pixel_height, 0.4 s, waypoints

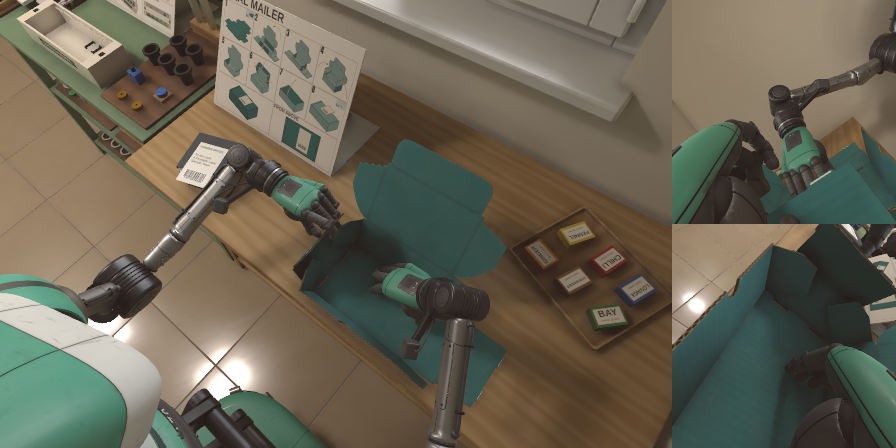R 43 855 311, 2 100 4, -74 -1 67, 96, tips 16 -7 124, 21 106 124, 4 107 125, -13 107 122, -28 104 102. L -83 745 408, 54 73 -42, -57 68 46, 27, tips 15 -18 106, 16 -77 108, 6 -44 75, -10 -40 66, -21 -39 60. Base. Camera 870, -8 86 51, 100 9 0

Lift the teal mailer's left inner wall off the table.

R398307007498500500500t500500500i500500500m500502501r500500499l500500500 L344248129497500496501t501501500i499500500m500500500r500500501l500500500 B500500500
